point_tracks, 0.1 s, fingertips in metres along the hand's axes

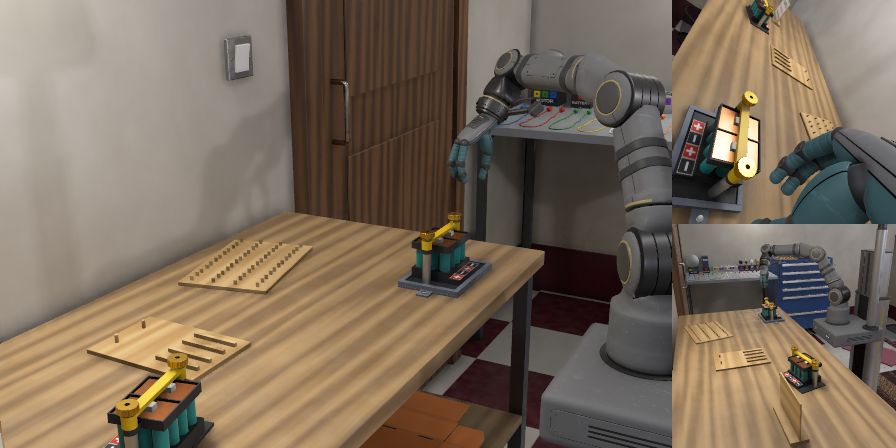R 259 -93 1604, 4 96 27, -90 15 -41, 31, tips 13 18 105, 20 61 106, 5 62 105. Base. Camera 573, -3 -95 -30
0: (471.9, 111.1, 1.571)
1: (482.5, 172.3, 1.615)
2: (460.1, 175.8, 1.594)
3 thumb: (0.013, 0.018, 0.105)
4 index: (0.020, 0.061, 0.106)
5 middle: (0.005, 0.062, 0.105)
base: (0.000, 0.000, 0.000)

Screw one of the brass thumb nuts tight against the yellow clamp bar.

0: (458.1, 123.2, 1.542)
1: (466.2, 184.1, 1.594)
2: (448.1, 189.3, 1.563)
4 index: (0.020, 0.061, 0.105)
